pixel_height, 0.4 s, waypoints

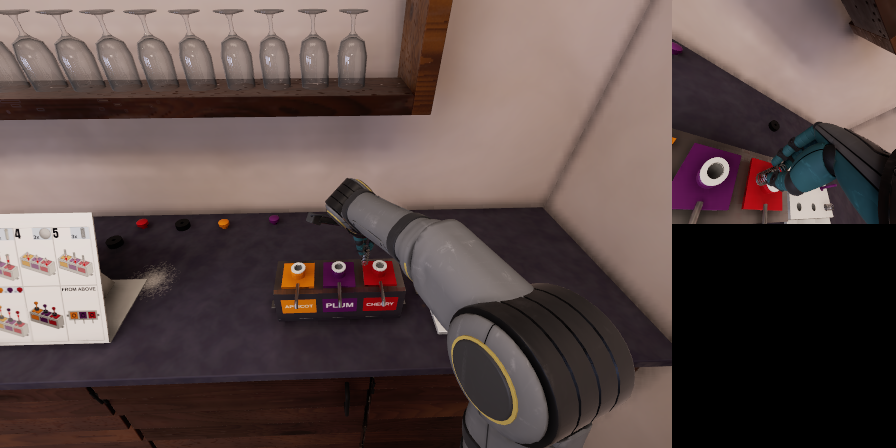R 62 465 495, 0 100 0, 47 0 88, 9, tips 13 27 105, 18 47 106, 3 51 106. Base. Camera 662, 0 63 78, 100 0 0

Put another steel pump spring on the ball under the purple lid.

R337249189500500500491t500509498i499495498m500496499 B500500500
